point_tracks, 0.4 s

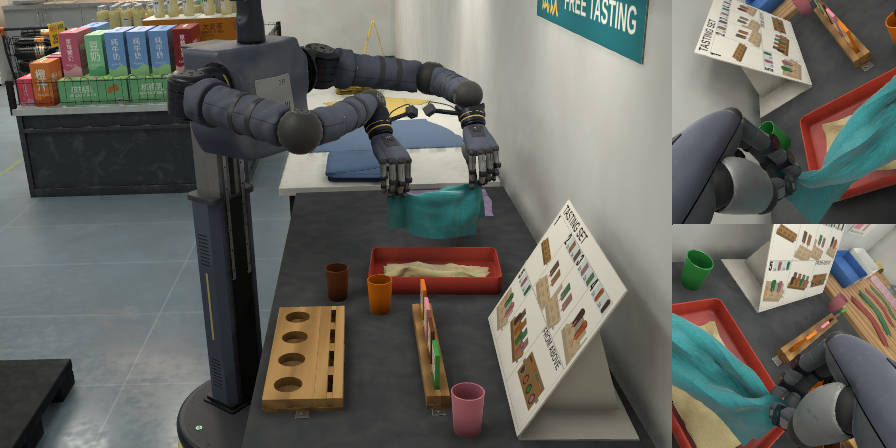R 149 -76 1873, 6 96 27, 39 23 -89, 0, tips 15 42 123, 20 57 125, 3 55 125, -12 51 121, -28 53 109. L 331 -100 1916, 6 96 27, -10 -27 96, 0, tips 13 -46 124, 23 -55 126, 5 -58 122, -12 -50 119, -27 -65 109. Base. Camera 785, -4 -94 -35
0: (396.7, 139.7, 1.841)
1: (396.6, 189.6, 1.882)
2: (400.6, 191.2, 1.864)
3: (0.015, 0.042, 0.123)
4: (0.020, 0.057, 0.125)
5: (0.003, 0.055, 0.125)
6: (-0.012, 0.051, 0.121)
7: (-0.028, 0.053, 0.109)
10: (472.3, 131.5, 1.883)
11: (472.0, 180.2, 1.926)
12: (474.2, 182.1, 1.906)
13: (0.013, -0.046, 0.124)
14: (0.023, -0.055, 0.126)
15: (0.005, -0.058, 0.122)
16: (-0.012, -0.050, 0.119)
17: (-0.027, -0.065, 0.109)
base: (0.000, 0.000, 0.000)

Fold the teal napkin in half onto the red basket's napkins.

0: (392.9, 140.2, 1.838)
1: (393.0, 190.1, 1.880)
2: (395.9, 191.9, 1.861)
3: (0.017, 0.054, 0.118)
4: (0.020, 0.049, 0.122)
5: (0.004, 0.050, 0.123)
10: (472.8, 134.6, 1.856)
11: (472.6, 184.1, 1.897)
12: (473.7, 185.9, 1.878)
13: (0.017, -0.061, 0.117)
14: (0.020, -0.042, 0.121)
15: (0.005, -0.053, 0.120)
